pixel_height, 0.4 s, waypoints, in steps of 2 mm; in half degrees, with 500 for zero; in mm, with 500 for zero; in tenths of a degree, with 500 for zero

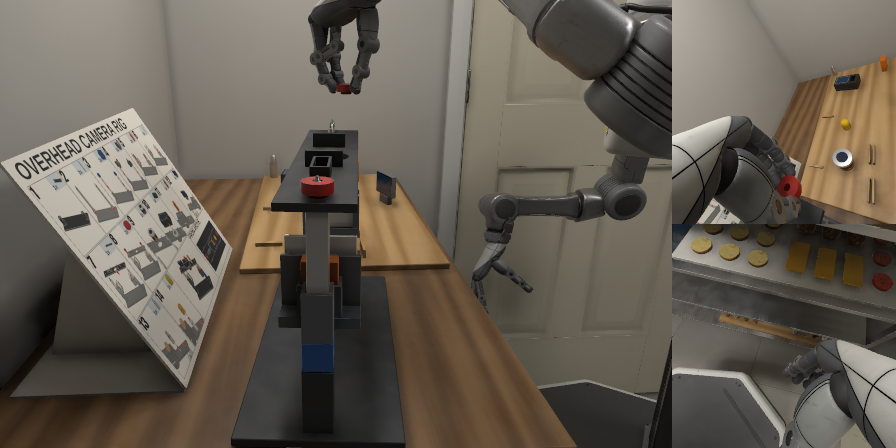R 426 621 1201, 52 78 -35, -81 58 9, 104, tips 9 -10 133, 25 112 135, 7 113 135, -11 113 131. L 14 60 790, 0 100 1, 73 1 -68, 18, tips 16 -33 134, 25 -69 135, 6 -66 135, -12 -47 60. Base. Camera 1177, 0 33 94, 100 0 0

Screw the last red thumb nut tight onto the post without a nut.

R505299278t500500500i500500500r500500500 L330090553500478500486t500472489i498516494m500514494r500500500 B500500500
